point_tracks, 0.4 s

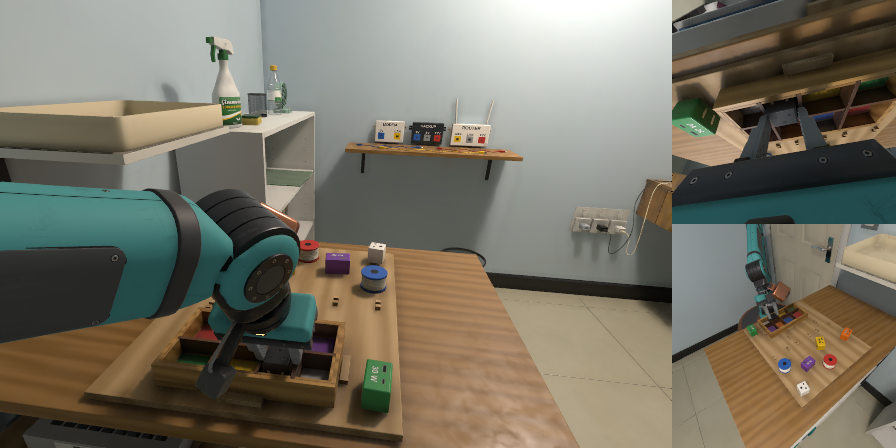R -77 171 471, 3 67 74, -99 -7 11, 39. Camera 402, 3 -93 -37
0: (260.7, 306.5, 0.382)
1: (299.1, 353.0, 0.468)
2: (256.6, 348.2, 0.474)

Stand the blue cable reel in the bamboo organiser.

0: (260.7, 289.0, 0.375)
1: (304.1, 340.0, 0.460)
2: (252.1, 334.4, 0.468)
